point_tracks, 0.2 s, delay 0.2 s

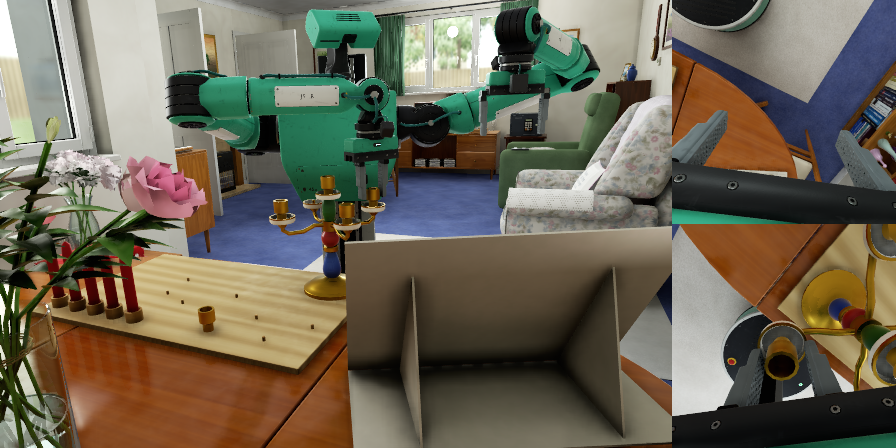R 80 -70 1040, 4 96 26, -89 15 -43, 40. L 383 -206 1023, 4 96 26, 99 -2 -11, 110. Base. Camera 427, -5 -96 -26
0: (370.1, 136.6, 1.009)
1: (382.9, 189.8, 1.053)
2: (359.5, 193.3, 1.027)
10: (514.2, 70.4, 0.992)
11: (542.2, 127.1, 1.016)
12: (480.4, 129.3, 1.031)
base: (0.000, 0.000, 0.000)

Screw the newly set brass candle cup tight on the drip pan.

0: (370.0, 136.7, 1.009)
1: (376.3, 190.1, 1.054)
2: (366.6, 193.1, 1.026)
10: (514.3, 70.6, 0.992)
11: (542.2, 127.3, 1.017)
12: (480.5, 129.5, 1.031)
